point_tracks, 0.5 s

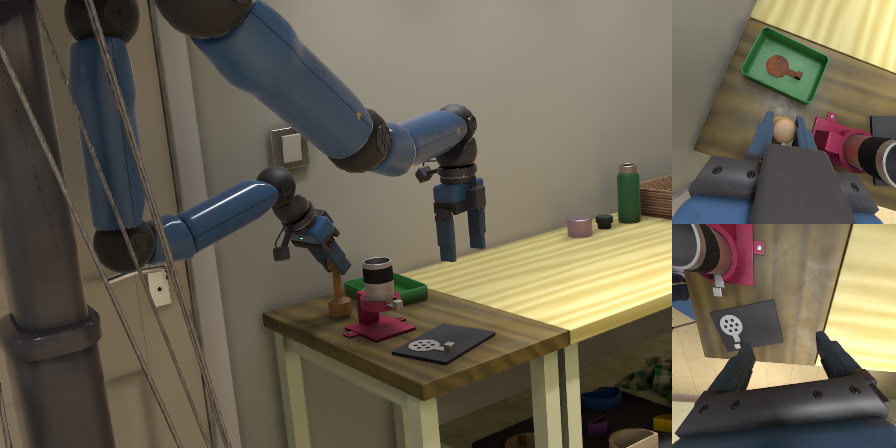R 231 44 1592, 10 97 21, 66 -22 72, 86. L 1 81 1747, 51 68 53, 66 9 -74, 30. Base. Camera 553, -10 -97 -21
0: (457.3, 182.0, 1.567)
1: (445.7, 254.3, 1.554)
2: (477.8, 240.1, 1.630)
10: (303.9, 222.9, 1.683)
11: (344.1, 265.4, 1.728)
12: (327.4, 262.4, 1.765)
base: (0.000, 0.000, 0.000)

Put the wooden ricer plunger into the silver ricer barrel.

0: (457.2, 182.0, 1.567)
1: (445.7, 254.3, 1.554)
2: (477.8, 240.1, 1.630)
10: (300.3, 170.2, 1.653)
11: (337.9, 214.7, 1.703)
12: (331.9, 213.6, 1.719)
